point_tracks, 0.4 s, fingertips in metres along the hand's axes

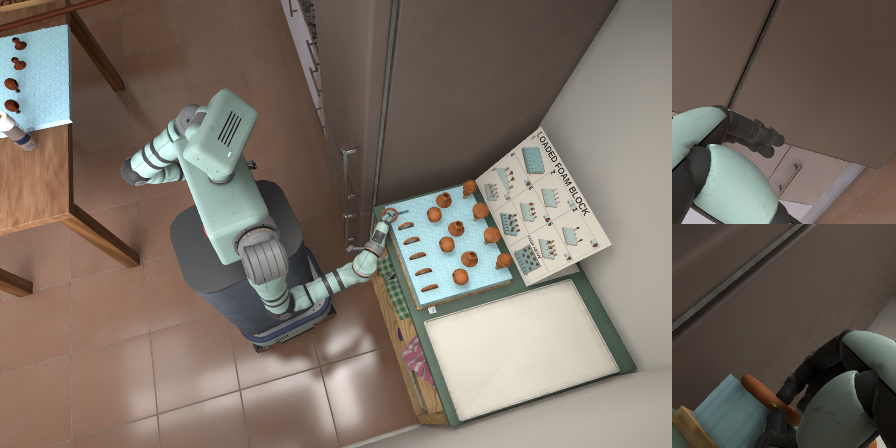R 181 -15 1470, 45 -44 77, 25 -77 -59, 1, tips 14 28 90, 16 46 91, 5 36 62. L -386 -220 1795, 6 9 99, -91 40 2, 81, tips 13 10 103, 18 -89 104, 3 -90 105. Base. Camera 2216, -3 -42 -91
0: (374.2, 234.7, 1.377)
1: (386.6, 220.9, 1.476)
2: (388.6, 216.1, 1.464)
3 thumb: (0.014, 0.028, 0.090)
4 index: (0.016, 0.046, 0.091)
5 middle: (0.005, 0.036, 0.062)
10: (234.3, 163.9, 1.675)
11: (231.8, 175.3, 1.796)
12: (253.7, 165.6, 1.794)
13 thumb: (0.013, 0.010, 0.103)
14 index: (0.018, -0.089, 0.104)
15 middle: (0.003, -0.090, 0.105)
base: (0.000, 0.000, 0.000)

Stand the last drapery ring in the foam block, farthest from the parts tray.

0: (374.5, 233.6, 1.369)
1: (387.0, 219.7, 1.468)
2: (388.9, 215.1, 1.456)
3 thumb: (0.015, 0.031, 0.089)
4 index: (0.017, 0.044, 0.091)
5 middle: (0.005, 0.037, 0.057)
10: (234.3, 163.9, 1.675)
11: (231.9, 175.3, 1.796)
12: (253.7, 165.5, 1.794)
